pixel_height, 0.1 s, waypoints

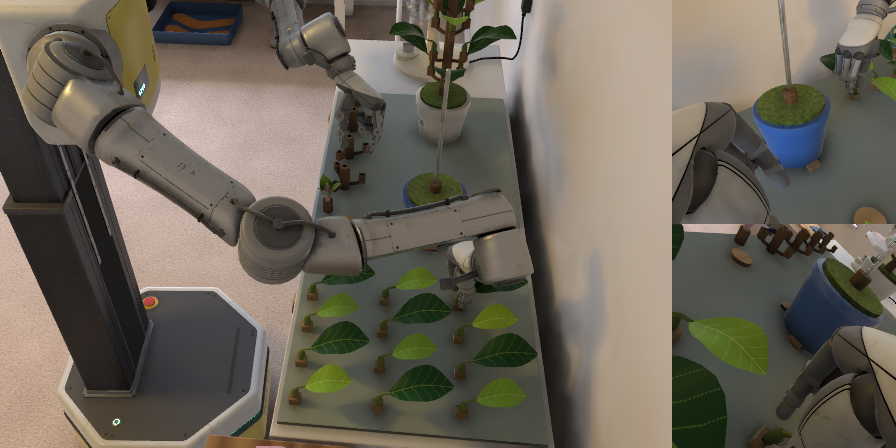R 210 950 824, 2 100 2, -17 -2 98, 13, tips 15 30 134, 16 71 135, 7 47 80, -11 43 71. L 33 858 1154, -15 88 -44, -94 2 35, 23, tips 14 -23 134, 17 -78 136, 7 -47 80, -11 -43 71. Base. Camera 998, -1 68 73, 100 1 0

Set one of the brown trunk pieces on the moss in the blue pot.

R458293047500501500499t500500500i500500500m500500500r500500500 L344163074501510501499t500500500i500500500m500500499r500500499 B500499500
